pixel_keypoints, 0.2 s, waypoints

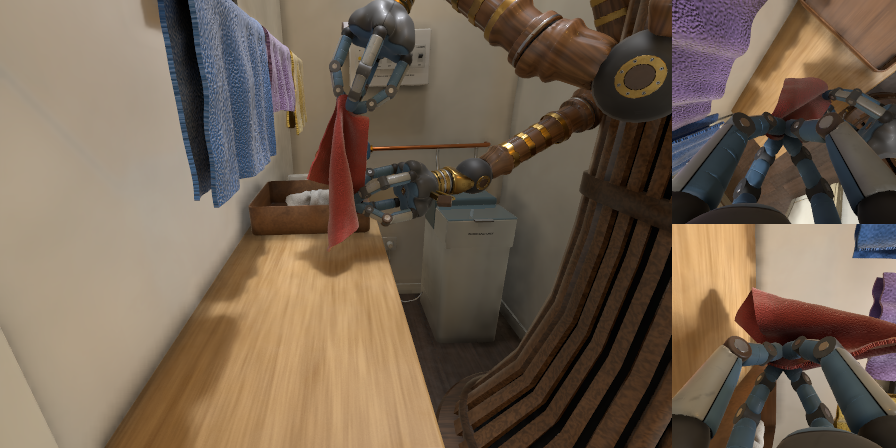R 43 -50 716, -96 21 -20, -27 -89 37, 7, tips 0 -14 176, 12 -3 175, -3 12 175, -14 2 175. L 30 -220 624, -40 91 14, 4 -13 99, 5, tips 0 13 176, 12 4 175, 1 -12 175, -10 -1 174. Base. Camera 1202, -3 -93 -36

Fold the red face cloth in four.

R571446504521469501519457498t500506496i491503495m503489494r510498494 L543225493516322491516319500t500493496i490497494m499511494r508500495 B500500500
